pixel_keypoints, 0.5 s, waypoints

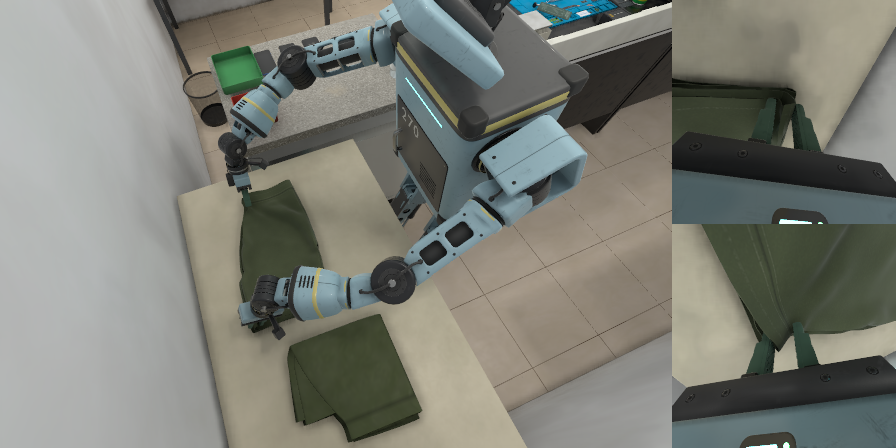R -310 -82 1207, 5 76 64, 35 59 -73, 24. L -233 286 1006, -32 56 76, -88 13 -47, 22. Base. Camera 1041, -3 -48 -88

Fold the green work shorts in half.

R398402473406439483409454473 L420618454404647455424638462 B500500500
